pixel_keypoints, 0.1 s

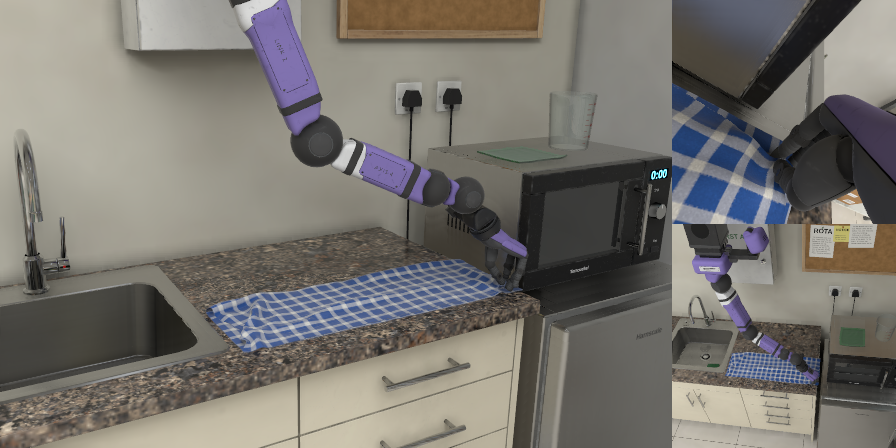R 361 127 1482, -3 96 28, 95 -6 30, 0, tips 15 49 117, 22 59 122, 4 57 122, -12 52 120, -28 54 107. Base. Camera 1451, 1 -96 -28

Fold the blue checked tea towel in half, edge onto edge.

R669505500t506527482i498474489m501488495r500499500l500500500 B500500500
